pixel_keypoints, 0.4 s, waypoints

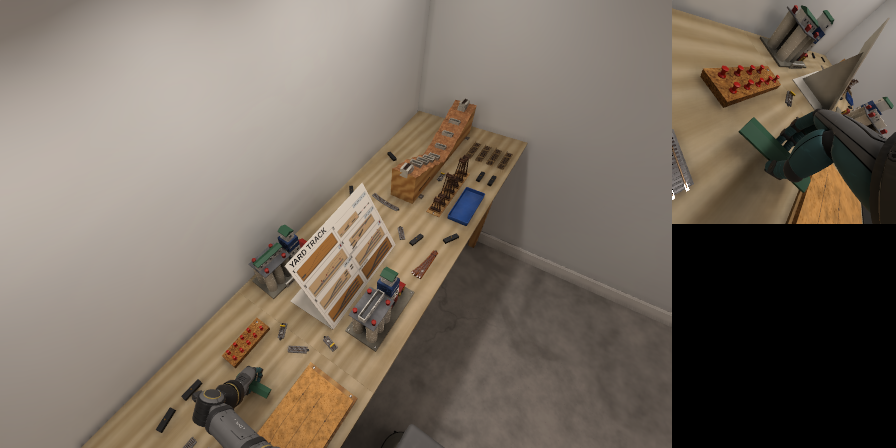R -247 473 997, 8 65 76, 43 -71 56, 24, tips 13 20 105, 18 57 105, 3 57 105. Base. Camera 1091, -8 -65 -76

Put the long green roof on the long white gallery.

R445656490453689493454674488t500507498i500495499m500498499
